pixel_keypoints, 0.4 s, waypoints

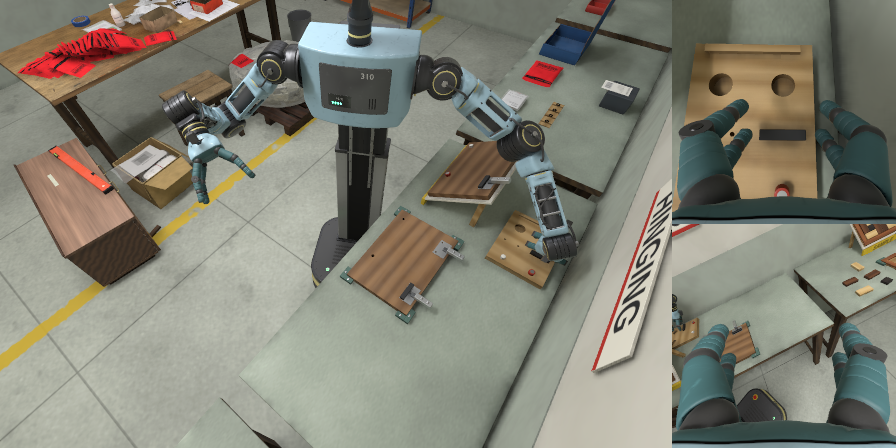R -273 -97 881, 51 86 0, -86 50 -7, 112, tips 19 -66 131, 19 66 131, -19 66 131, -19 -66 131. L 689 79 1155, 40 8 91, 78 49 -38, 74, tips 18 45 131, 19 -45 131, -19 -45 131, -19 45 131. Base. Camera 1067, -3 -58 -81

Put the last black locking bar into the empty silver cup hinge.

R366379500 L712538513719549514693529510t500500500i500500500m500500500r500500500 B500500500
